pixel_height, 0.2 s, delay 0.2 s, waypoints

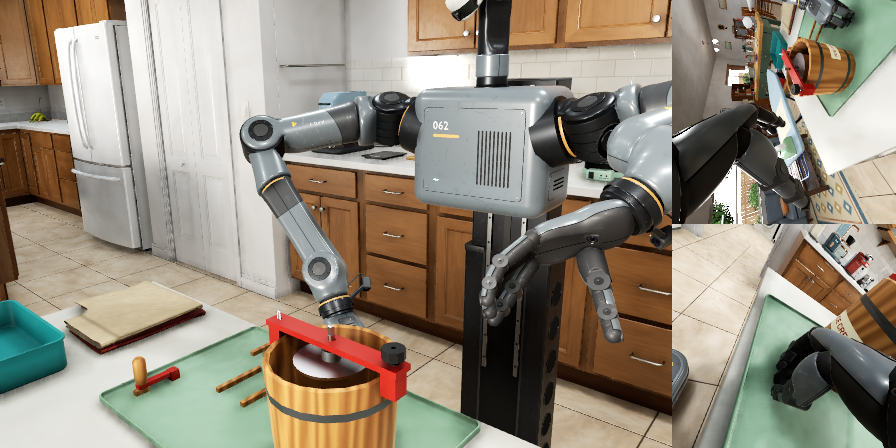R 32 553 904, 0 100 0, 49 0 -87, 23, tips 17 27 123, 25 65 124, 6 67 124, -13 40 64. L 217 256 539, -34 71 -62, 88 0 -48, 96, tips 17 13 122, 29 -106 123, 6 -107 125, -18 -107 121. Camera 576, -1 26 97, 100 3 0

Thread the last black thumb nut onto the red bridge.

R362386023500500500486t501514496i499492498m500491497r500501495 L549319320i500500500m500500500
